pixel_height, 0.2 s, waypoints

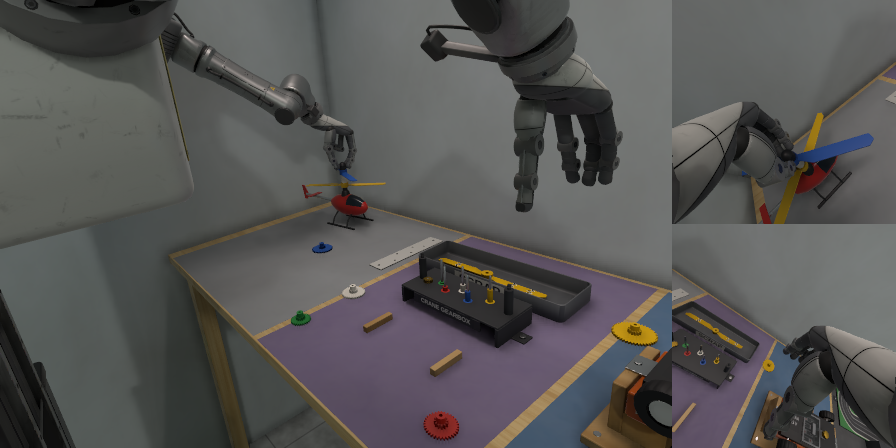R 226 151 465, 0 100 0, 83 0 56, 104, tips 9 -10 133, 25 112 135, 7 113 135, -11 113 131. L -13 250 1172, 0 100 -1, -86 -1 -51, 15, tips 16 -34 133, 26 -65 135, 7 -65 135, -11 -46 60. Base. Camera 424, -4 34 94, 99 12 0

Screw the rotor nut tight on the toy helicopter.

R550184273500500500500 L341163174500477500507t499504500i500496500m500496500r500500500 B500500500
